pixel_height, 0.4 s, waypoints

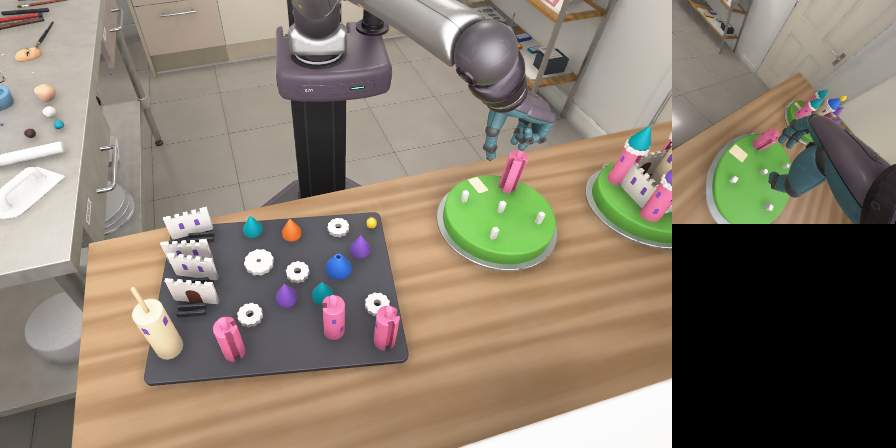R 282 506 606, 2 100 -2, 87 -1 49, 46, tips 15 17 124, 24 77 125, 6 77 125, -10 40 66, -22 39 59. Camera 678, -1 76 65, 100 1 0

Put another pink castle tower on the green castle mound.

R448190165501557500499t500500500i500499500m500500500r500500499l500500500
